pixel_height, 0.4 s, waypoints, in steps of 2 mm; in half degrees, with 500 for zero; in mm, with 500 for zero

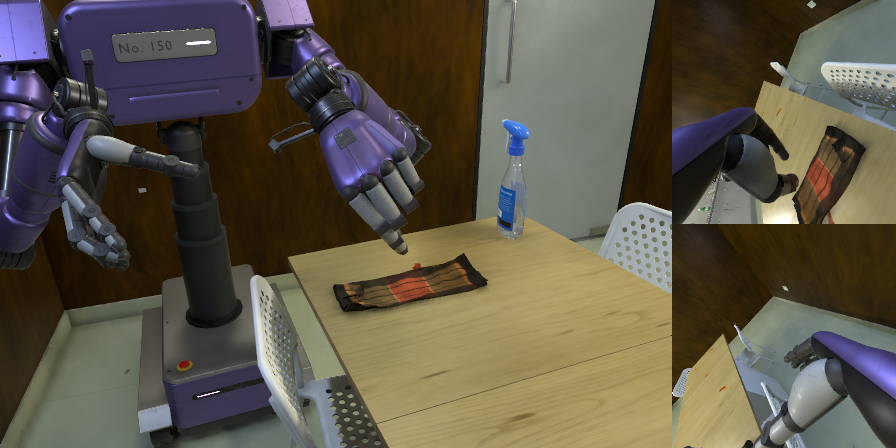R -337 296 810, 87 39 -29, -44 37 -82, 168, tips 26 -19 216, 37 182 218, 7 183 219, -22 184 213, -49 181 180. L 89 396 846, 50 86 -1, -8 6 99, 19, tips 26 -50 217, 27 -114 219, 10 -76 130, -18 -71 116, -37 -68 104. Camera 1272, -2 40 92, 100 6 0

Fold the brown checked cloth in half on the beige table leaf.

R153204489500500500500t500500500i500500500m500500500r500500500l500500500 L433224439483522503503t501502500i501498500m498500500r500500500l500499500
